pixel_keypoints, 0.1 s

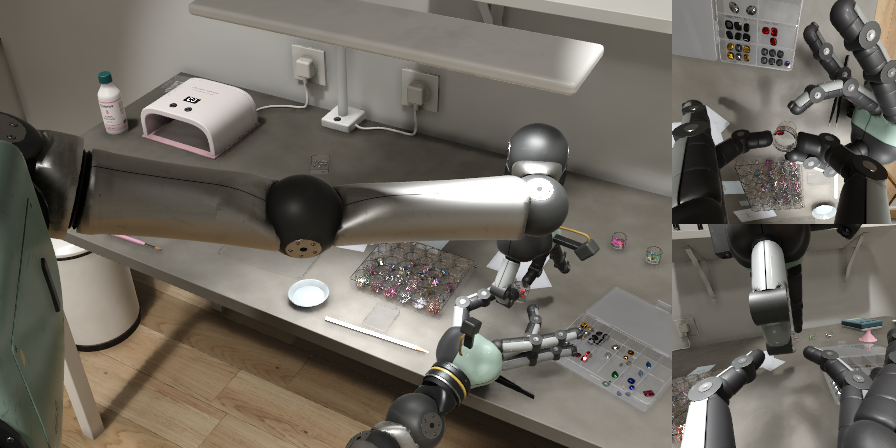R 250 114 1121, 64 -61 47, 76 41 -50, 42, tips 0 -30 145, 23 102 129, 0 29 146, -23 100 132. L 263 98 1126, 5 80 60, -66 47 -58, 21, tips 0 21 128, 23 -88 140, 0 -18 130, -23 -86 141. Camera 860, -4 -80 -60

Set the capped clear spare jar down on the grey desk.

R607736472637629473675661473t500500500i500500500m500501500r500504496 L693502508681605513690590505t500497499i500495496m500503499r500500500
